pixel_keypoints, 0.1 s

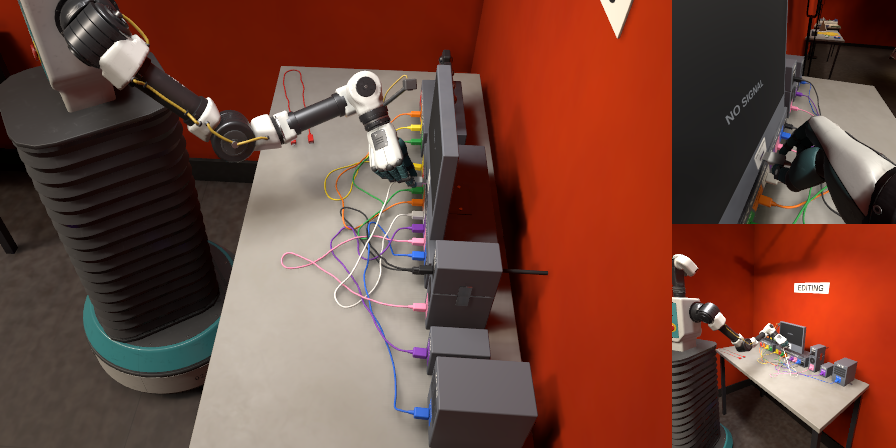R 170 -102 1381, 56 61 56, -11 73 -68, 6, tips 16 32 124, 15 62 125, 7 45 62, -10 43 56, -22 42 51. Base. Camera 1089, 0 -68 -73

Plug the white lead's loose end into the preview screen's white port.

R548376500576426498576435501t501508498i501492498m500500500r500499500l500500500 B500500500
